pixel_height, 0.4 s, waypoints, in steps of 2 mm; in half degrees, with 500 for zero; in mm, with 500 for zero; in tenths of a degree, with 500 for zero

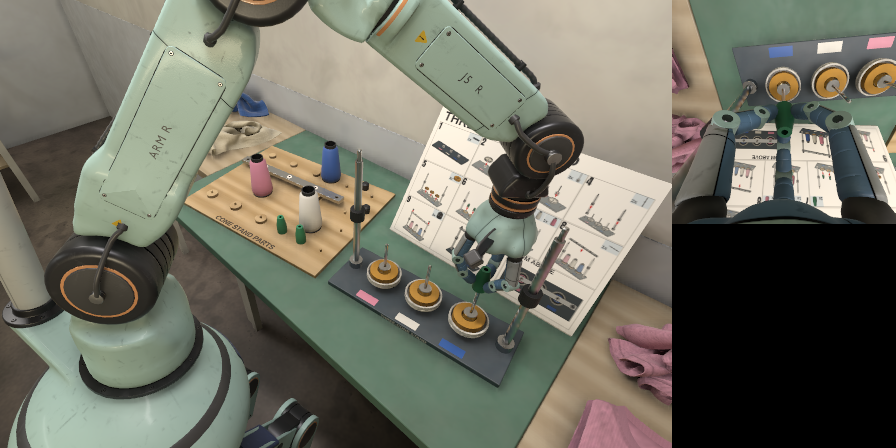R 232 469 395, 0 100 0, -30 0 95, 18, tips 0 -16 145, 15 9 146, -15 8 146. Base. Camera 1397, -1 66 75, 100 1 0

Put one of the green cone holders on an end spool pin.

R481283458499500501485t500511495i483493491m517492491 B500500500
